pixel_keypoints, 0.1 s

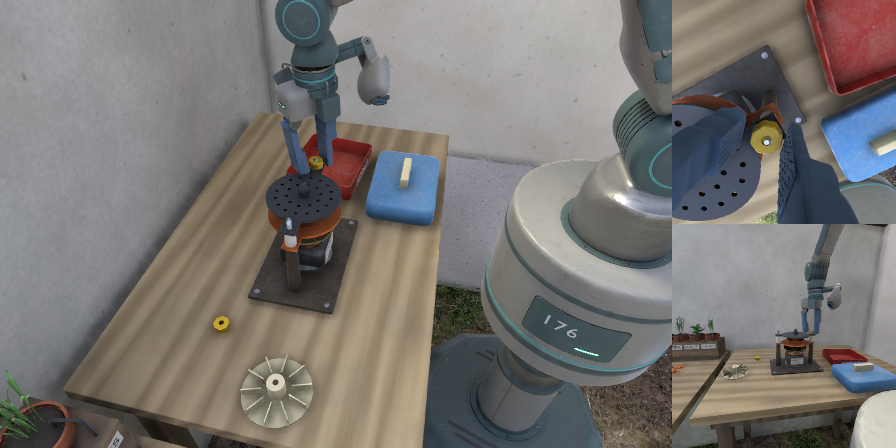R -23 -116 771, 6 70 71, 84 -42 35, 34. Base. Camera 620, 0 -72 -69

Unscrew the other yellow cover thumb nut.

R481309497472405506503401481 B500500500
